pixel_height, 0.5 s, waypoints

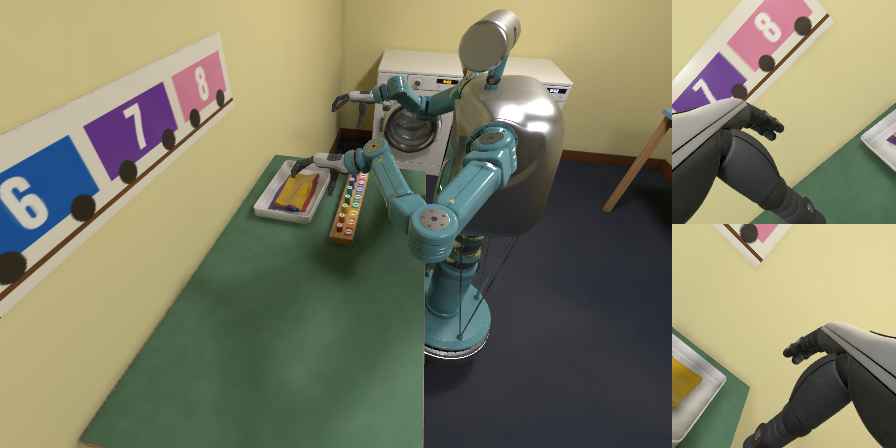R 45 557 1284, -46 88 10, -86 -47 20, 96, tips 15 -12 123, 21 104 125, 4 107 126. L -63 555 817, -46 88 11, 86 47 -20, 96, tips 15 12 123, 21 -106 124, 4 -106 126. Base. Camera 818, 0 66 75, 100 -1 0

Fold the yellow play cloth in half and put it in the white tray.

done
